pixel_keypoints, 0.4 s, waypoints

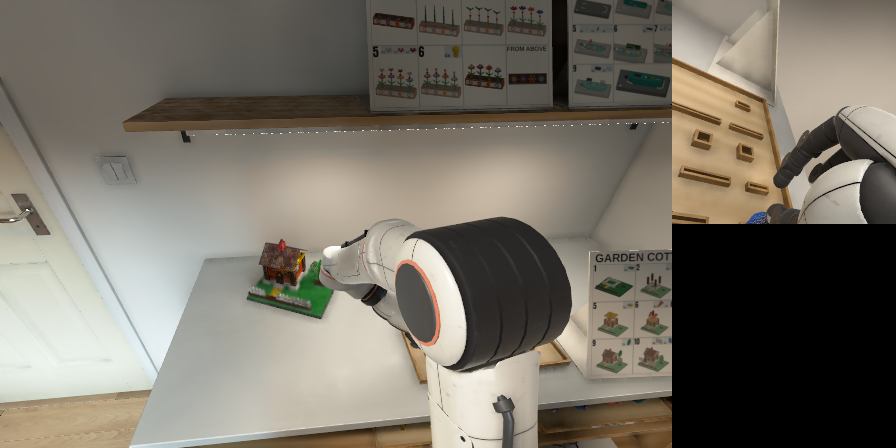R 211 277 739, 27 82 51, 93 -8 -37, 0, tips 23 66 173, 30 108 178, 8 51 102, -13 47 96, -28 49 86. Base. Camera 705, 0 -84 -54

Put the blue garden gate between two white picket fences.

R580622505583673504591673504t500500500i500500499m500500500r500500500l501500500 B500499500
